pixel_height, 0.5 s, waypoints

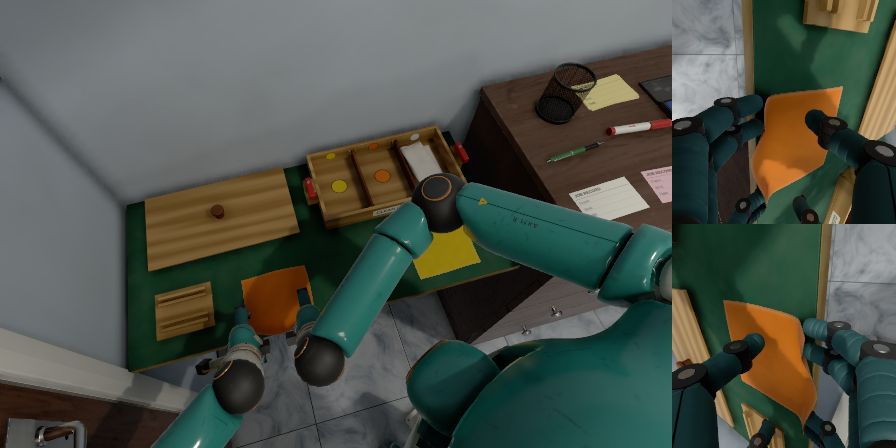R -79 783 231, -17 82 54, 22 57 -79, 31, tips 0 -25 145, 12 24 147, -12 23 147. L -193 783 198, -17 82 55, -23 -57 79, 35, tips 0 27 145, 12 -25 146, -12 -25 146. Base. Camera 814, -2 87 48, 100 3 0

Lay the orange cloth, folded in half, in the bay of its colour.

R308315026500500500481t500510500i500489500m500489500 L250331026500500500486t500493500i500507500m500508500 B500500500
